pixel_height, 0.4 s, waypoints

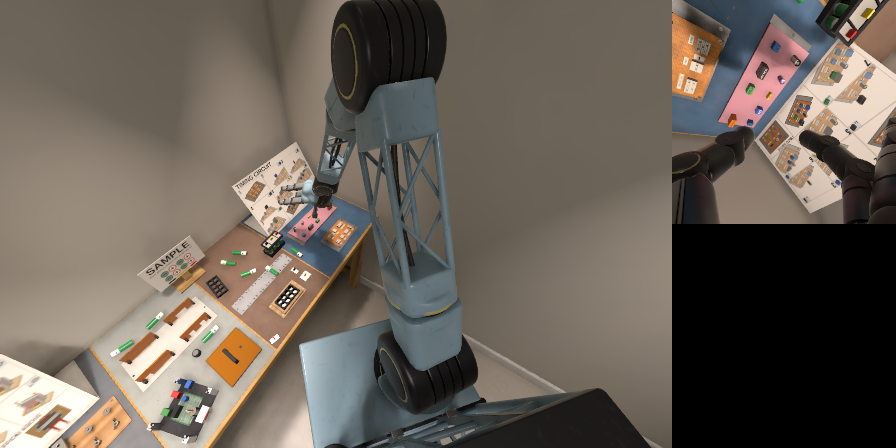R -111 717 721, -30 84 45, -94 -33 -2, 52, tips 0 -47 176, 30 119 162, 0 28 178, -30 119 162. Base. Camera 925, 0 77 64, 100 0 0

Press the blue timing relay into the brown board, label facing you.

R310200205500492490481t500519500i500505495m500498500r500505495 B499500500
